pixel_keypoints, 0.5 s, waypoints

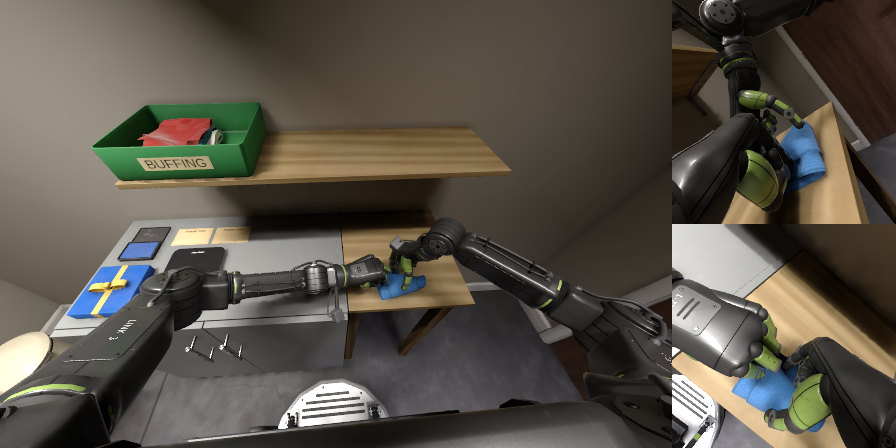R 181 157 656, -9 90 43, -23 -44 87, 38, tips 14 10 125, 15 84 125, 6 43 74, -10 40 66, -21 39 60. L 146 171 666, 59 40 70, -76 56 32, 0, tips 21 -44 80, 18 -46 124, 6 -43 74, -10 -40 66, -22 -38 60. Base. Camera 1441, 0 -67 -75

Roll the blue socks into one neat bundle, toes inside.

R574542432567599481556569481t501492500i500508500m500500500r500500500l500500500 L528569501545586500550582501t501499500i500498501m500500500r500500500l500500500 B500500500
